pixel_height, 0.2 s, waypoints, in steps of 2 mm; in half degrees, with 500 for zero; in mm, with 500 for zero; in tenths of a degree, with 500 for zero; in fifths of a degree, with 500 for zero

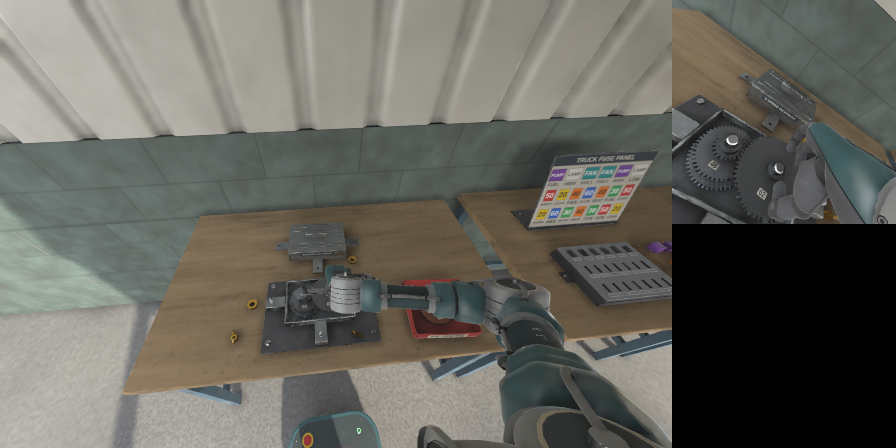R -18 659 331, -8 100 1, -9 -2 100, 28, tips 16 17 107, 17 77 108, 6 42 70, -10 41 61, -22 40 55. Base. Head -8 47. Camera 1568, 0 73 68, 100 0 0

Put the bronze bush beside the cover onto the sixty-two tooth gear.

R330286463499501500501t500500501i499499500m500501504r500500503l500500503 B500500500 E503500
